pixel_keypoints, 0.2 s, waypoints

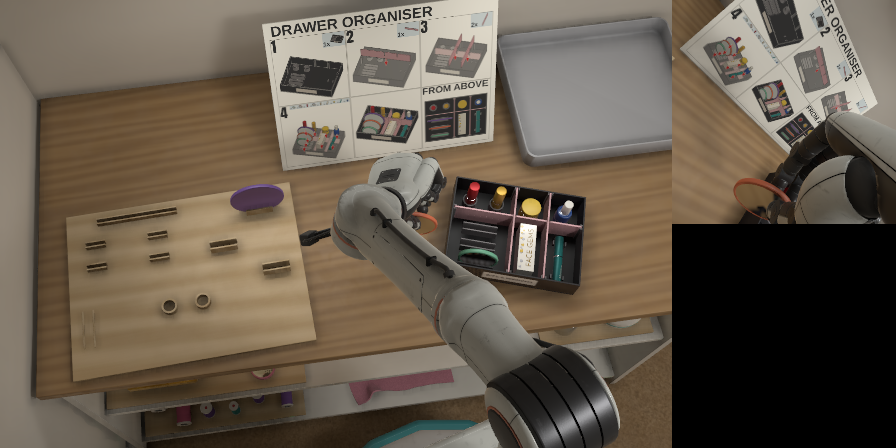R 130 -15 1365, 40 41 82, 5 -90 43, 3, tips 21 55 176, 30 79 177, 6 79 176, -14 57 94, -30 56 85. Base. Camera 1391, -1 -41 -91

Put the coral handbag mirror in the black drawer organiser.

R590436501612493501612479499t500507498i500496499m500497499r500500500l500500500 B500500500
